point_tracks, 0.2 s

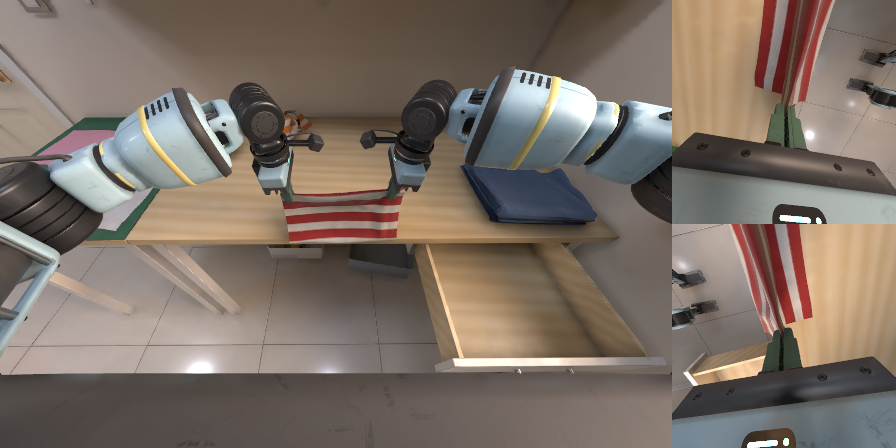R 133 -74 537, -8 51 86, -1 -86 51, 2. L -111 -67 533, 7 52 85, 0 86 -52, 3. Base. Head 0 52. Camera 1304, 0 -62 -78
0: (408.4, 152.9, 0.434)
1: (391.3, 195.7, 0.531)
2: (390.0, 188.3, 0.542)
10: (272.9, 155.9, 0.431)
11: (287.7, 198.6, 0.528)
12: (288.8, 191.1, 0.539)
base: (0.000, 0.000, 0.000)
head: (0.000, 0.899)

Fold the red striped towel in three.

0: (411.5, 157.9, 0.417)
1: (392.9, 199.7, 0.516)
2: (391.7, 192.7, 0.526)
10: (269.8, 161.0, 0.413)
11: (285.9, 202.7, 0.513)
12: (286.9, 195.6, 0.522)
